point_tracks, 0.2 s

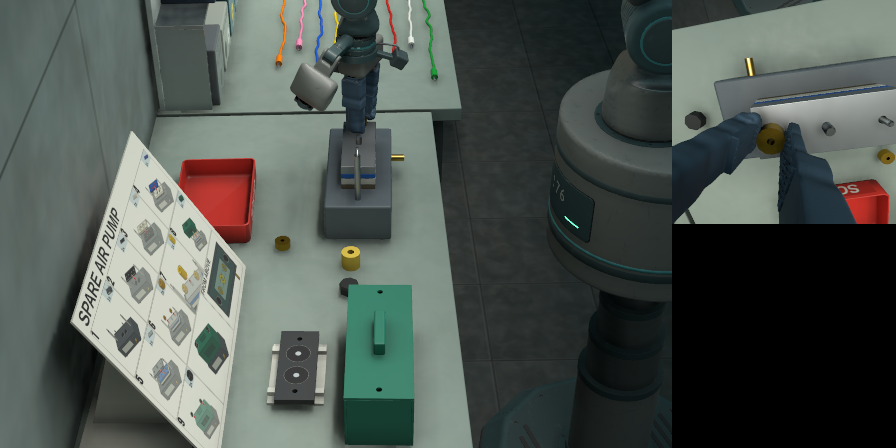R 36 -171 1908, 2 80 60, -45 55 -71, 23. Camera 1146, -2 -80 -60
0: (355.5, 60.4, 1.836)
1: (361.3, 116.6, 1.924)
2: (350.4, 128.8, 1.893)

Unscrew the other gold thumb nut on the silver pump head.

0: (358.1, 60.9, 1.835)
1: (358.6, 120.0, 1.916)
2: (359.7, 126.2, 1.900)
